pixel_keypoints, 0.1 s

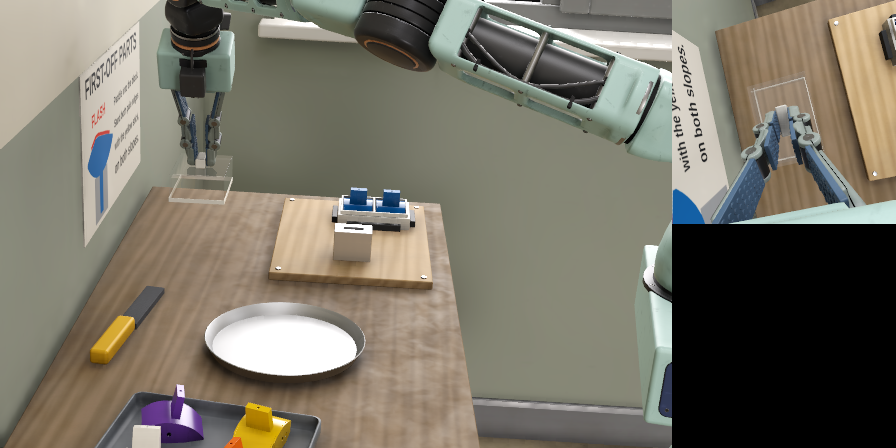R -189 -105 1578, -4 73 69, 100 6 0, 13. Base. Camera 1427, 5 -93 -36

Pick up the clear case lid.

R397262507386369503400369505 B500500500
